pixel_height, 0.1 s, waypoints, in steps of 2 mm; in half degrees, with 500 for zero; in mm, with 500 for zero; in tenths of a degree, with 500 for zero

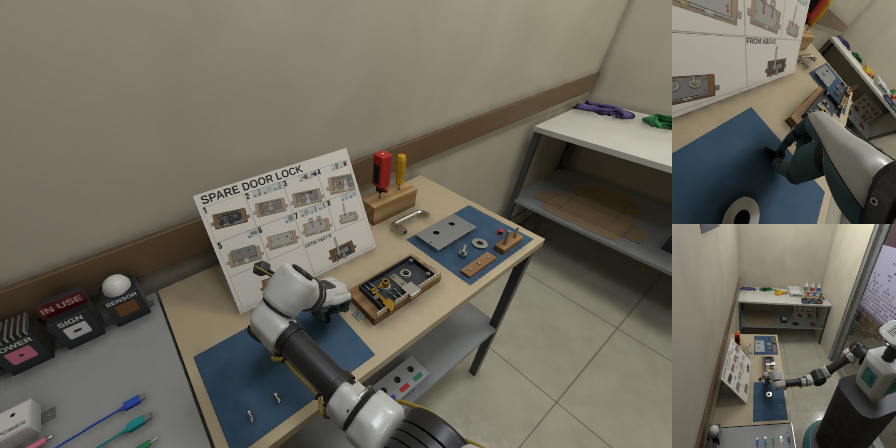R -37 621 468, 0 100 0, 60 0 80, 4, tips 15 33 124, 15 61 125, 7 44 65, -10 41 57, -21 41 52. Base. Camera 1452, -2 61 79, 100 3 0

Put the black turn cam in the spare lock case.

R327302433500500500496t501511496i502490497m500501499r499501499l500500499 B500500500
